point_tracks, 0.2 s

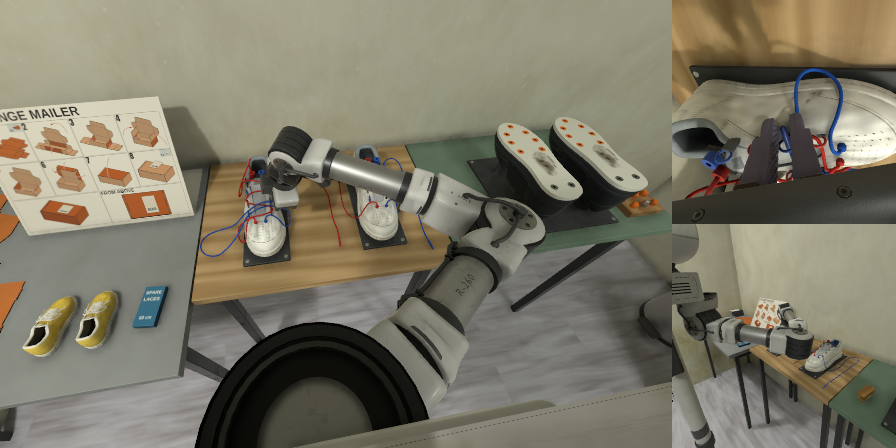R -144 -61 696, -30 30 91, 23 94 -23, 12. Base. Head -9 54. Camera 619, 0 -59 -80
0: (282.8, 176.5, 0.587)
1: (275.1, 192.4, 0.699)
2: (277.5, 204.4, 0.692)
base: (0.000, 0.000, 0.000)
head: (-0.164, 0.934)

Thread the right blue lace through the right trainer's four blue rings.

0: (282.4, 177.0, 0.588)
1: (275.5, 195.1, 0.699)
2: (277.0, 202.6, 0.694)
